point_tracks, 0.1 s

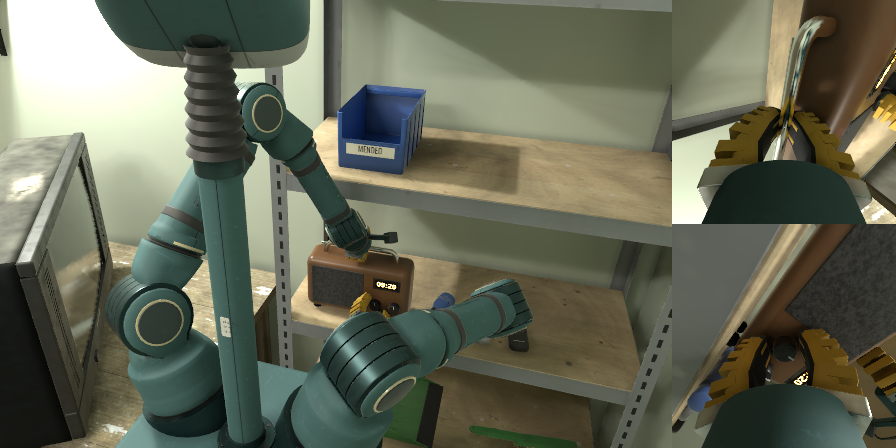R 90 204 1330, 30 -46 84, -70 -70 -13, 34. L 62 55 1331, 21 24 95, -20 96 -20, 7. Camera 875, 1 -87 -49
0: (358.8, 338.8, 1.230)
1: (379.7, 315.0, 1.334)
2: (364.3, 299.7, 1.327)
10: (351.5, 235.0, 1.217)
11: (359.5, 251.3, 1.328)
12: (361.7, 240.3, 1.334)

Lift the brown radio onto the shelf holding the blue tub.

0: (358.1, 341.3, 1.221)
1: (378.5, 316.7, 1.326)
2: (363.5, 301.9, 1.318)
10: (351.2, 235.2, 1.217)
11: (359.6, 250.2, 1.329)
12: (361.4, 241.5, 1.333)
